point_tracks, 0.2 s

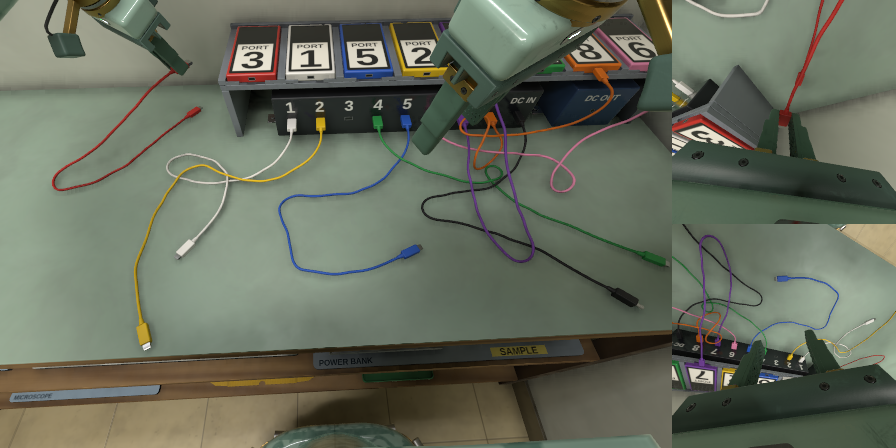R 105 -92 284, -16 34 93, -80 51 -33, 55. L -264 -263 510, 23 21 95, -81 -50 31, 15. Base. Head -3 57. Camera 1221, 0 -54 -84
0: (560.7, -17.0, 0.173)
1: (478.0, 106.0, 0.296)
2: (421.8, 139.5, 0.272)
10: (104.6, -4.4, 0.396)
11: (166.2, 58.4, 0.516)
12: (180.1, 65.6, 0.505)
base: (0.000, 0.000, 0.000)
head: (-0.049, 0.999)

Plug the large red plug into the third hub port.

0: (561.6, -16.9, 0.173)
1: (478.5, 106.0, 0.296)
2: (422.3, 139.6, 0.272)
10: (120.1, -26.8, 0.356)
11: (183.0, 48.3, 0.474)
12: (193.1, 52.0, 0.469)
head: (-0.048, 0.998)
